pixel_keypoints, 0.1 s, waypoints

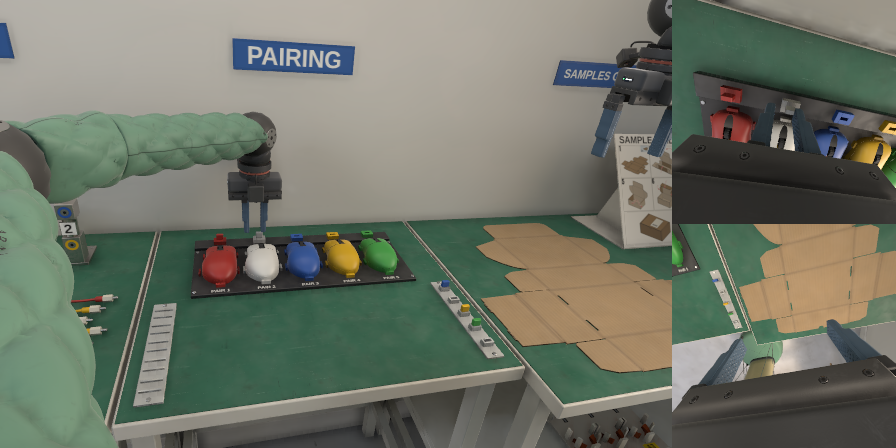R 480 -123 694, -8 89 44, 96 -5 27, 110. L -181 5 948, -8 89 45, 97 -4 25, 25. Base. Camera 494, 8 -89 -45

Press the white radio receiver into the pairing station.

R821271498760386498821385498 L414440507 B500500500
